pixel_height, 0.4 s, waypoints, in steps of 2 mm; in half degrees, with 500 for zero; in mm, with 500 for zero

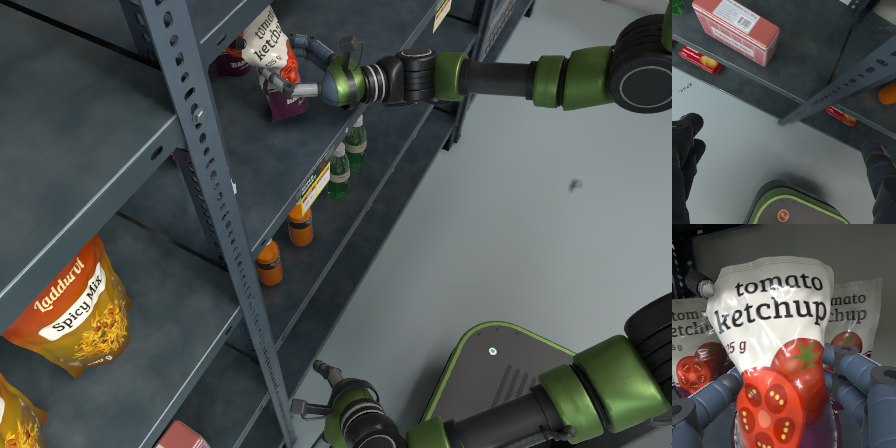R -98 622 728, -94 -13 31, 32 0 95, 43, tips 0 -31 145, 12 29 146, -12 29 147. L -36 860 222, -47 86 19, 15 -13 98, 126, tips 0 75 145, 12 -74 147, -12 -74 147. Camera 1665, 0 84 55, 100 0 0

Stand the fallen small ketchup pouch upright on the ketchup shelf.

R276056522502501507486t500507499i500495499m500492498 L311416402500500500500
